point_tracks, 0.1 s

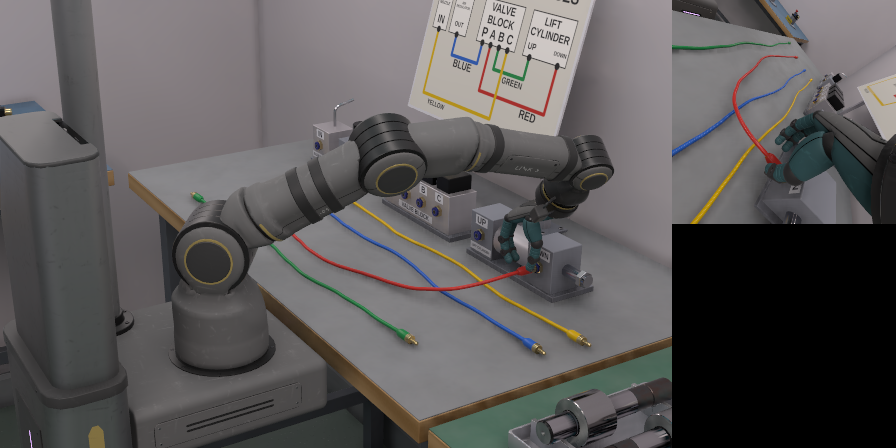R 287 56 1668, 0 92 38, -54 -32 78, 27, tips 13 20 104, 20 59 105, 5 60 105. Base. Camera 1617, -1 -92 -38
0: (524.9, 186.5, 1.622)
1: (530.5, 264.3, 1.650)
2: (509.9, 253.8, 1.687)
3: (0.013, 0.020, 0.104)
4: (0.020, 0.059, 0.105)
5: (0.005, 0.060, 0.105)
base: (0.000, 0.000, 0.000)

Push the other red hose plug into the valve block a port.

0: (506.9, 173.6, 1.603)
1: (510.4, 253.2, 1.628)
2: (494.7, 241.8, 1.669)
3: (0.013, 0.019, 0.104)
